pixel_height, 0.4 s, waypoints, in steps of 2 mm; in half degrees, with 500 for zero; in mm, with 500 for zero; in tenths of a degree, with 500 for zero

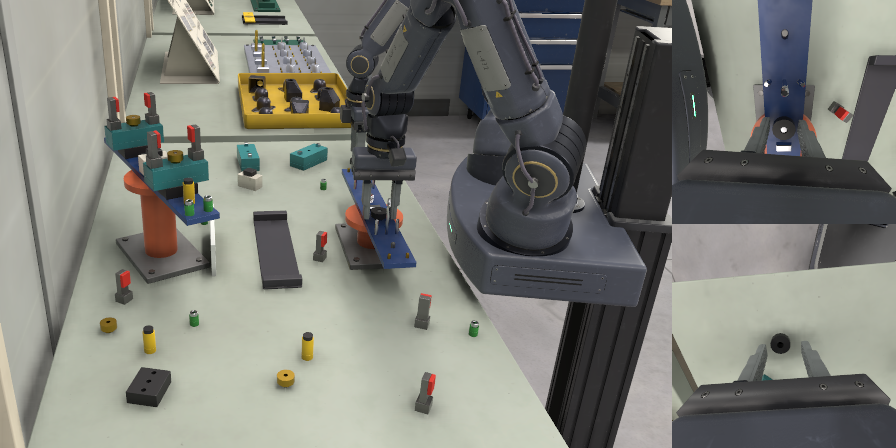R 82 645 1676, 0 100 0, 17 0 -99, 49. L 108 588 1219, 0 100 0, -100 0 -9, 39. Base. Camera 1536, 2 45 89, 100 -4 0

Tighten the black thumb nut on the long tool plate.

L379211474500395500499 B500500500
